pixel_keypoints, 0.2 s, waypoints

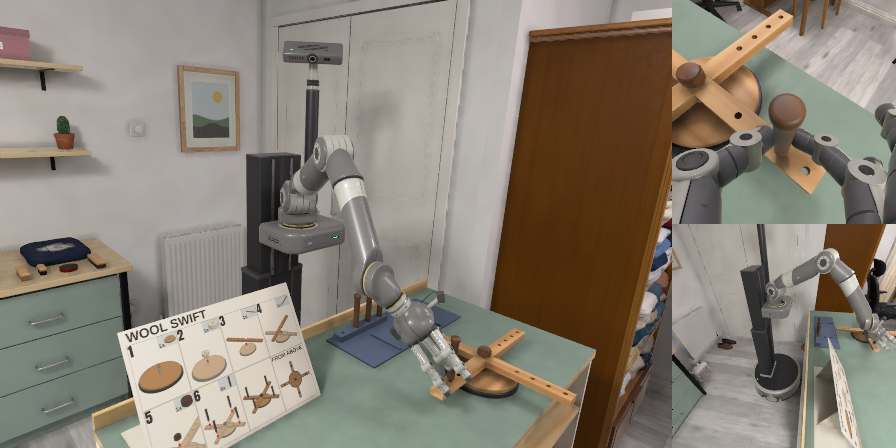R 284 333 1069, 69 72 7, -16 25 -96, 13, tips 0 -20 175, 30 95 177, 0 16 177, -30 95 177. Base. Camera 710, 4 -97 -25

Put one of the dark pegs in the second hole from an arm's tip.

R580651501612698495612704507t500513495i500500500m500481492r500500499 B500500500
